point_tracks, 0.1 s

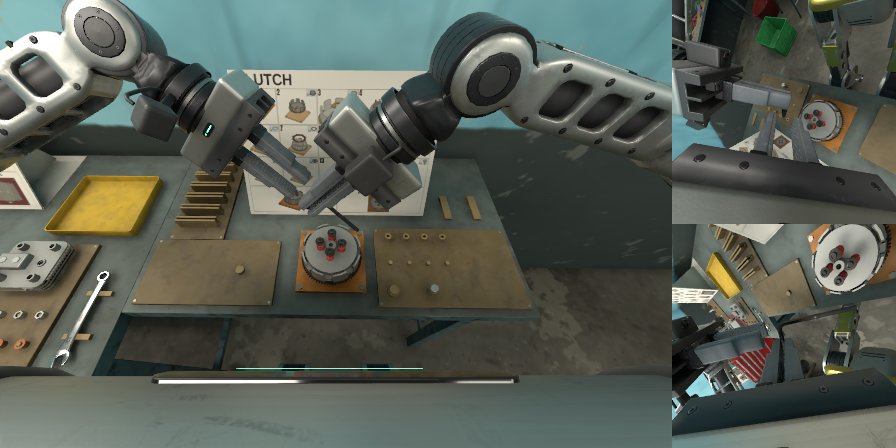R -30 -27 312, -69 48 55, 72 58 39, 4. L -56 -56 321, 72 56 41, -69 48 54, 22. Base. Head 0 57. Camera 489, 0 -54 -84
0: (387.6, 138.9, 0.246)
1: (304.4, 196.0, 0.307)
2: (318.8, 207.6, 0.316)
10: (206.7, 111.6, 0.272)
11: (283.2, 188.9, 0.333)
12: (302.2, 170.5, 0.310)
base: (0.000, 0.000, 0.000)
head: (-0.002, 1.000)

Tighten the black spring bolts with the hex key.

0: (387.8, 138.8, 0.246)
1: (305.8, 197.0, 0.308)
2: (317.7, 206.6, 0.315)
10: (220.4, 121.6, 0.280)
11: (292.5, 195.9, 0.340)
12: (311.7, 178.2, 0.317)
head: (0.000, 0.998)
